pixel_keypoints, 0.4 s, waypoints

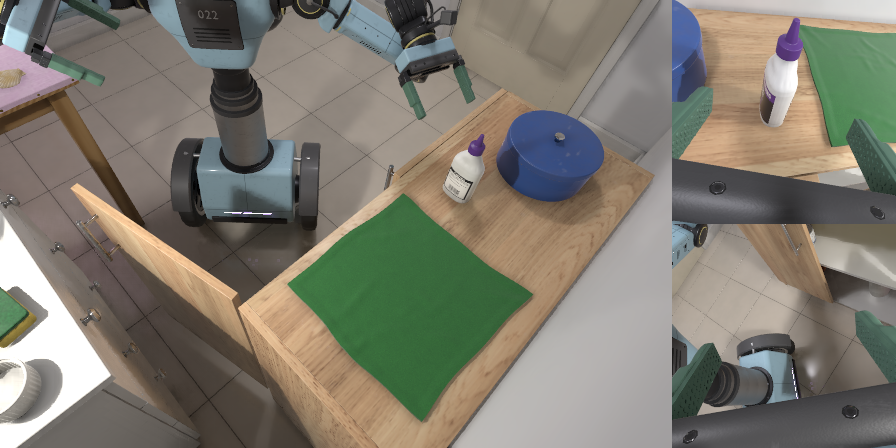R -387 -291 694, 73 26 64, -2 93 -36, 110. L 219 -240 834, 37 93 -2, -89 35 -29, 110. Camera 1512, 4 -55 -83

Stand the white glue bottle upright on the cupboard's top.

done
